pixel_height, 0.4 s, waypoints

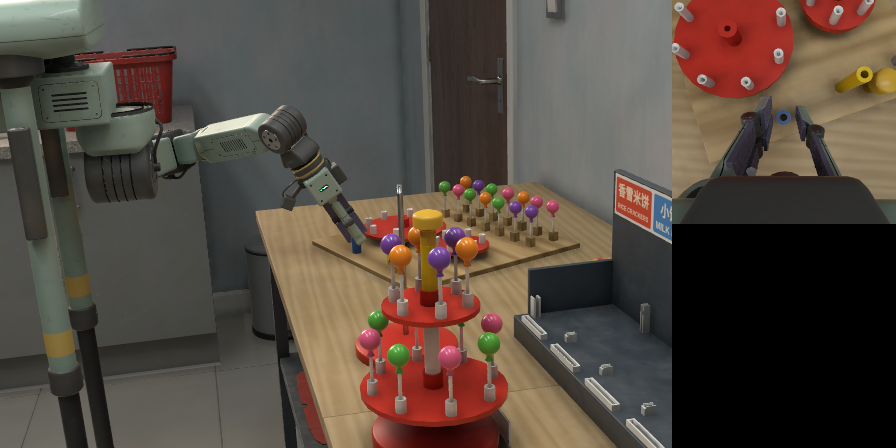R 6 493 1627, 50 86 9, 18 0 -98, 30. Base. Camera 544, -2 28 96, 100 6 0

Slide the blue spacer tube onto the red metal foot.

R354238039 B500500500
